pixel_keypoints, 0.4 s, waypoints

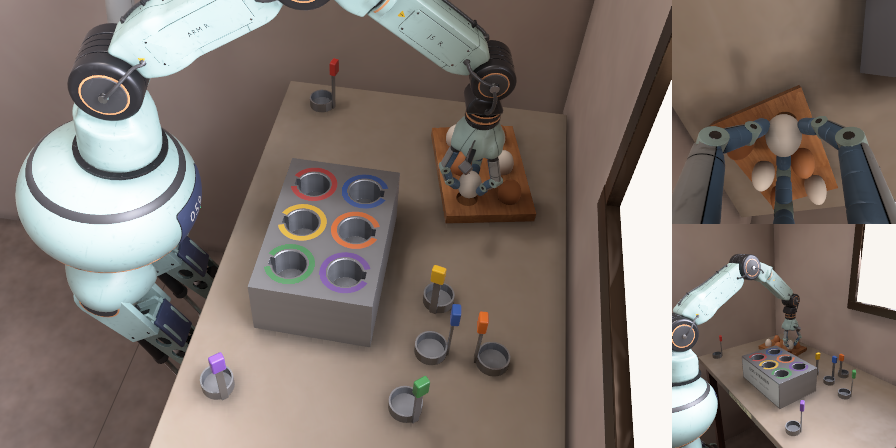R 249 -81 1408, 0 66 75, -62 -59 52, 36, tips 0 -26 146, 23 13 146, -23 12 146. Base. Camera 1088, -1 -66 -75

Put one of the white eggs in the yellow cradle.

R637373415635461423619439419t500510497i486493494m513493495 B500500500
